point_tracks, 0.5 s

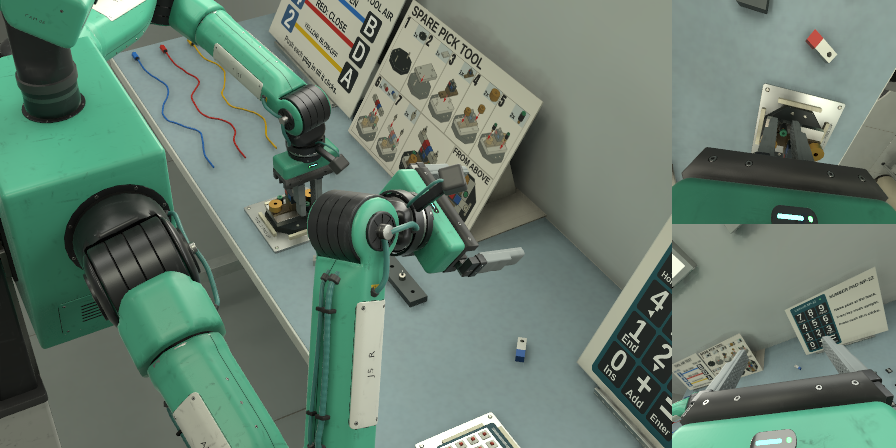R 169 -10 1204, 73 -6 68, 47 78 -42, 110. L -50 -34 1921, 2 77 64, -86 34 -38, 19. Base. Camera 2125, -2 -77 -64
0: (411.1, 220.4, 1.123)
1: (453.2, 170.9, 1.232)
2: (512.9, 258.8, 1.177)
10: (304.8, 151.2, 1.844)
11: (298.0, 208.2, 1.914)
12: (316.8, 201.0, 1.929)
base: (0.000, 0.000, 0.000)

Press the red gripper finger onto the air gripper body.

0: (411.1, 220.6, 1.123)
1: (453.2, 171.1, 1.232)
2: (512.9, 258.8, 1.177)
10: (305.5, 130.8, 1.805)
11: (299.0, 190.1, 1.874)
12: (317.5, 182.2, 1.890)
